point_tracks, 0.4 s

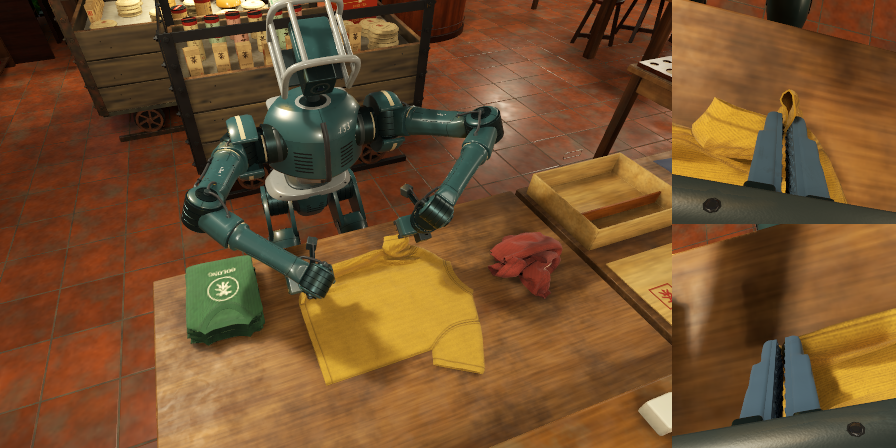R -81 139 1095, -20 9 98, 95 -22 21, 4. L 191 21 1148, -17 23 96, 95 -23 22, 5. Base. Camera 1691, -2 -73 -68
0: (310.3, 278.4, 0.977)
1: (299.3, 277.8, 1.092)
2: (308.4, 275.4, 1.097)
10: (421.1, 220.1, 1.033)
11: (409.3, 229.6, 1.151)
12: (400.9, 231.8, 1.145)
base: (0.000, 0.000, 0.000)

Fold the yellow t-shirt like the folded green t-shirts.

0: (312.1, 282.7, 0.968)
1: (300.2, 281.1, 1.082)
2: (310.0, 278.6, 1.088)
10: (428.4, 228.0, 1.005)
11: (415.8, 237.0, 1.123)
12: (406.6, 239.4, 1.117)
